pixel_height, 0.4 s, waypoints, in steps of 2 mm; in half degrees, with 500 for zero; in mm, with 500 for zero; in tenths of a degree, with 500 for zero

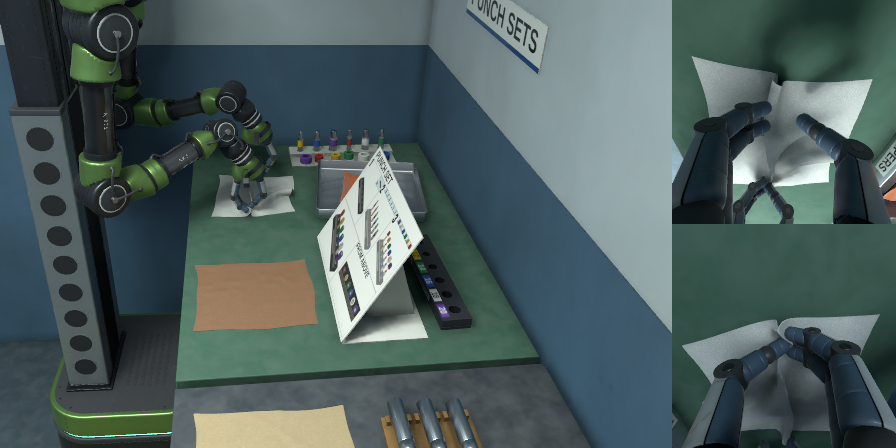R -201 957 1640, 0 100 0, -99 0 -13, 0, tips 0 -2 141, 12 9 144, -12 9 145. L -197 929 1815, -2 100 0, 100 2 8, 27, tips 0 22 145, 12 -22 146, -12 -22 146. Base. Camera 1798, 2 52 85, 100 -4 0

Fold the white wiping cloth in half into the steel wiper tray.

R248205420500500500500t500514492i500490496m500485493 L253172428500504498506t500503501i500497500m500497501 B500500500
